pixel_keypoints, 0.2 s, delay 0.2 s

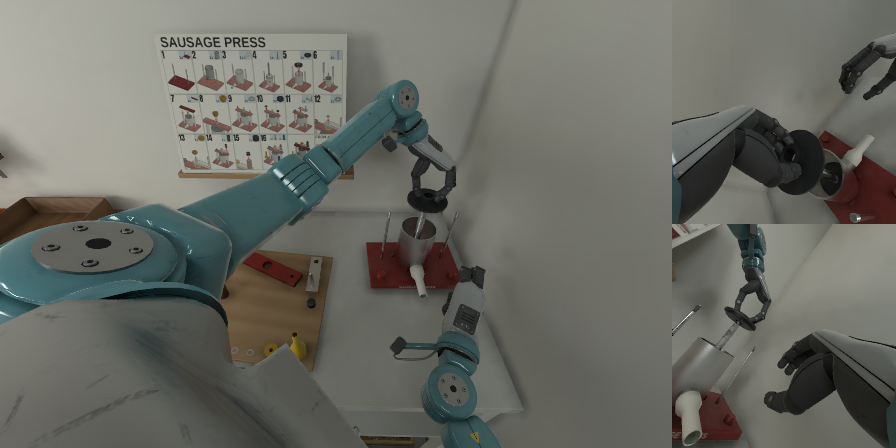R 253 127 556, 34 -12 93, 37 -90 -25, 40, tips 15 19 124, 21 74 125, 4 74 125. L 218 -72 636, 0 75 66, -98 -14 16, 26, tips 15 -26 124, 25 -67 125, 6 -67 125. Base. Head 47 42. Camera 626, 0 -74 -67

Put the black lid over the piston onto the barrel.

R627627500613610501629570499t500500500m500500500 L601398530582464524595467528t502476492i498513496m500512495 B500500500
